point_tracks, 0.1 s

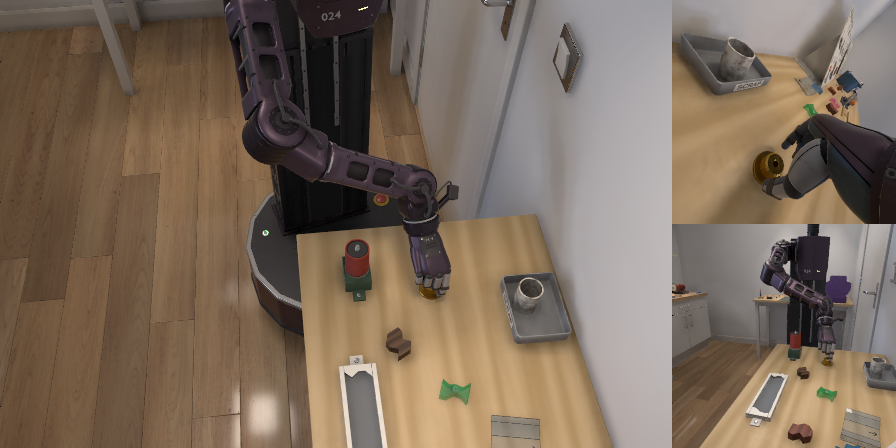R 182 104 1287, 1 58 82, 34 77 -55, 29, tips 13 11 105, 12 68 106, 5 37 62, -8 33 56, -18 33 50. Base. Camera 1146, -1 -58 -81
0: (439.5, 242.9, 1.189)
1: (426.9, 267.8, 1.301)
2: (437.8, 289.2, 1.274)
3: (0.013, 0.011, 0.105)
4: (0.012, 0.068, 0.106)
5: (0.005, 0.037, 0.062)
6: (-0.008, 0.033, 0.056)
7: (-0.018, 0.033, 0.050)
base: (0.000, 0.000, 0.000)

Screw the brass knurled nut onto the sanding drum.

0: (438.3, 247.4, 1.200)
1: (426.1, 271.8, 1.312)
2: (436.7, 292.9, 1.285)
3: (0.013, 0.010, 0.105)
6: (-0.008, 0.033, 0.055)
